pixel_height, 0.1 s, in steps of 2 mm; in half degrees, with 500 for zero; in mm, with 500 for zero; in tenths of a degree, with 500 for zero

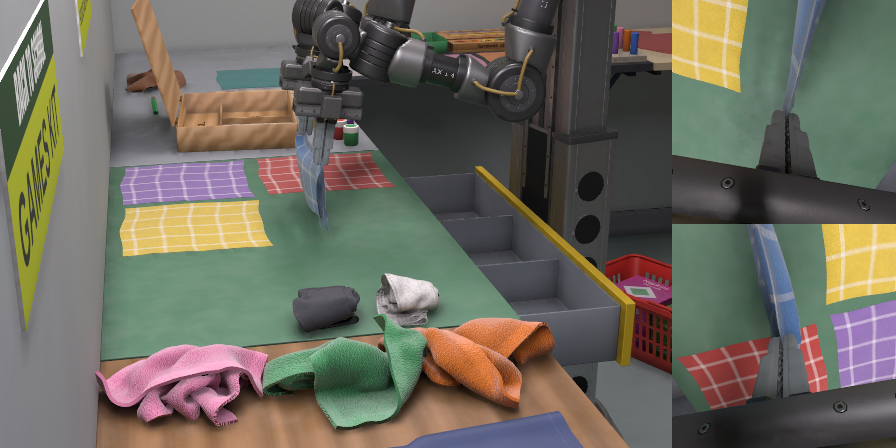R -64 495 1885, -13 99 -3, -98 -13 -18, 2. L -32 495 1691, -13 99 -2, 98 13 17, 2. Base. Camera 1437, 0 34 94, 100 1 0

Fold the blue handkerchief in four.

R304127471500500500498 L320156471500500500498 B500500500
